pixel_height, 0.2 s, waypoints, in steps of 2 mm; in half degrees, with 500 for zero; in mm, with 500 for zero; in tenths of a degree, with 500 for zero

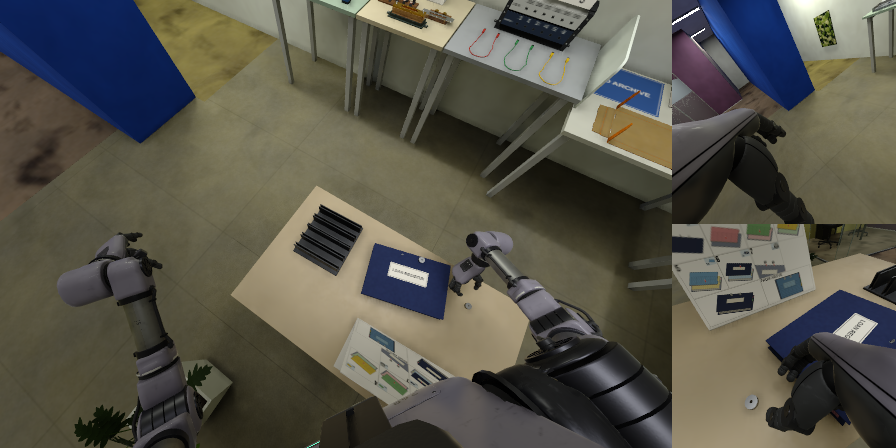R 497 895 82, 38 80 -47, -92 30 -24, 44, tips 15 17 124, 23 76 125, 5 77 125, -11 40 66, -27 37 59. L -555 654 168, 0 99 15, 70 11 -71, 96, tips 15 12 123, 26 -105 124, 5 -106 125, -16 -106 122, -40 -102 103. Base. Camera 1766, 0 93 36, 100 0 0

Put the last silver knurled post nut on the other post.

R468289435507481517501t500500500i500501500m500499500r500500499l500501500 L145250556t500500500i500500500m500500500 B500500500
